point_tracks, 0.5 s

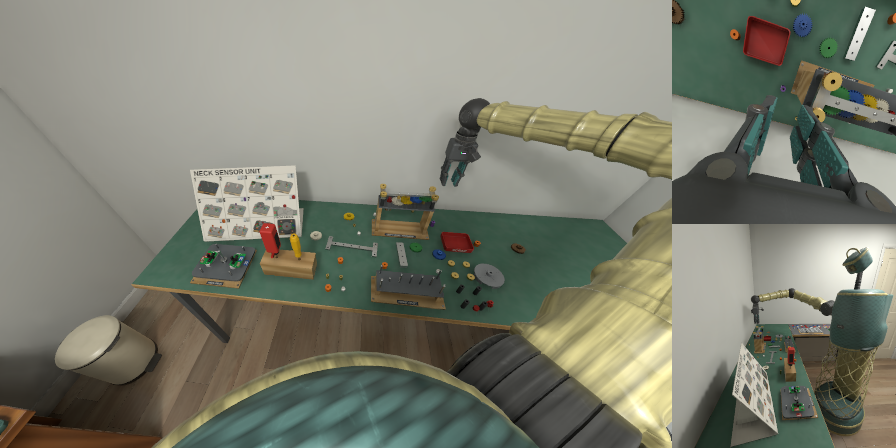R 431 -172 849, 2 72 69, -99 -7 10, 30. Base. Head -24 44. Camera 726, -1 -72 -70
0: (460.3, 147.6, 0.766)
1: (455.5, 178.1, 0.847)
2: (441.7, 177.4, 0.852)
base: (0.000, 0.000, 0.000)
head: (-0.426, 0.766)

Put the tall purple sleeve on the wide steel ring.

0: (458.0, 160.6, 0.800)
1: (450.6, 188.9, 0.882)
2: (438.7, 187.5, 0.884)
